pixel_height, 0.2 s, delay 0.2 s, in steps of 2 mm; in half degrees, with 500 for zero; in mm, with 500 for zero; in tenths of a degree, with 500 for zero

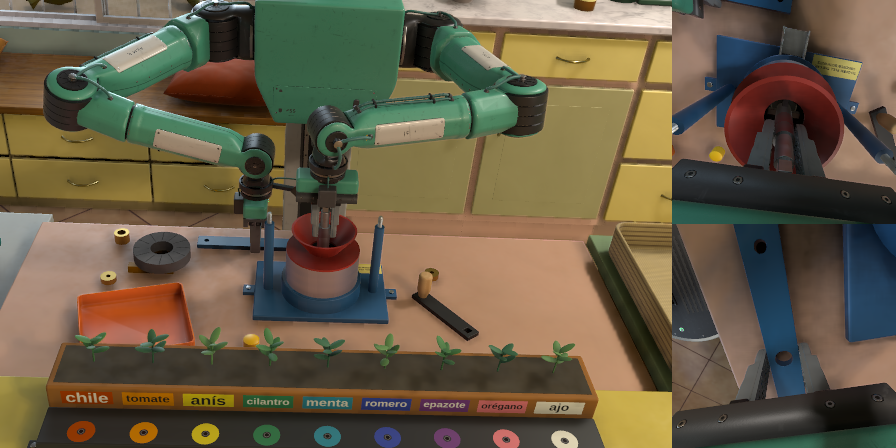R -106 999 1404, 0 100 0, 3 0 -100, 33. L 33 856 1254, 0 100 1, 100 0 2, 22. Base. Camera 1791, 4 56 83, 100 -6 0

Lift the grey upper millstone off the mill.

R255241396499500500517 L323228468500500500478 B500500500
